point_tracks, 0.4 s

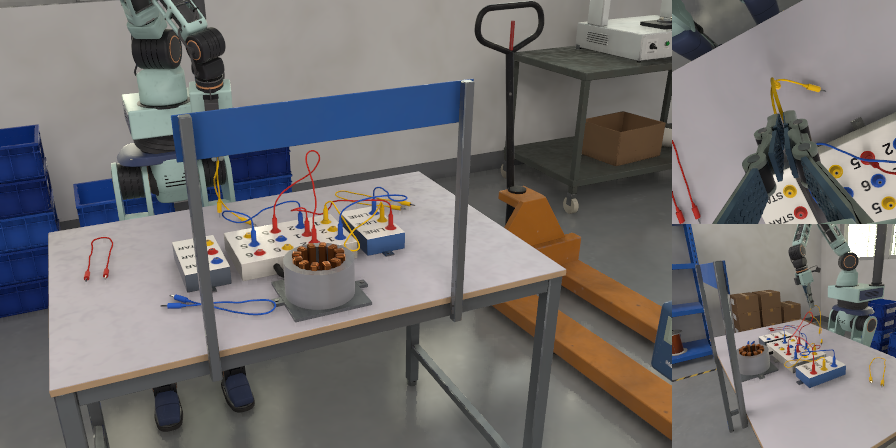R -294 -178 1696, -2 78 63, 99 -9 14, 3. Base. Camera 1546, -3 -91 -41
0: (211.4, 108.3, 1.621)
1: (211.3, 151.4, 1.695)
2: (220.6, 150.7, 1.698)
base: (0.000, 0.000, 0.000)

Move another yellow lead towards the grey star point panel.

0: (203.8, 118.8, 1.650)
1: (204.8, 160.6, 1.725)
2: (212.9, 160.0, 1.727)
